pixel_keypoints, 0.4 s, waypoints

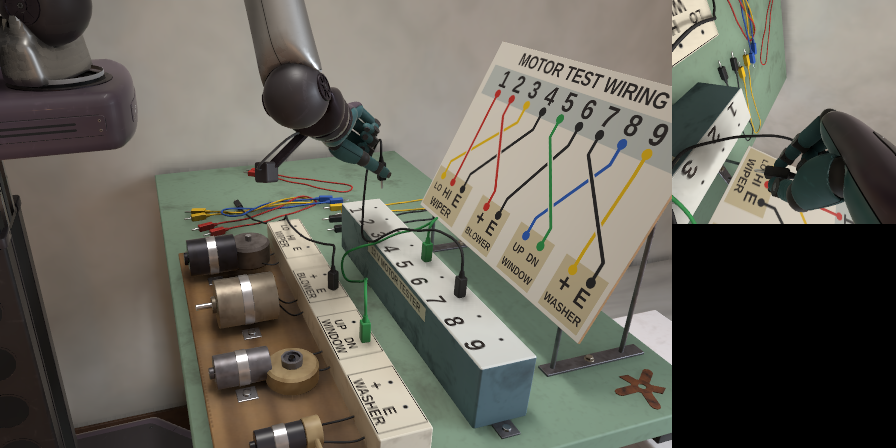R 64 -84 890, 73 49 48, -29 -41 86, 1, tips 14 34 125, 16 57 127, 7 43 73, -10 41 64, -21 40 58. Base. Camera 489, 0 -90 -43

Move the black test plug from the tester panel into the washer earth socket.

R480363362550444368546437367t501506499i501495499m500500500r500500500l501500500 B500500500
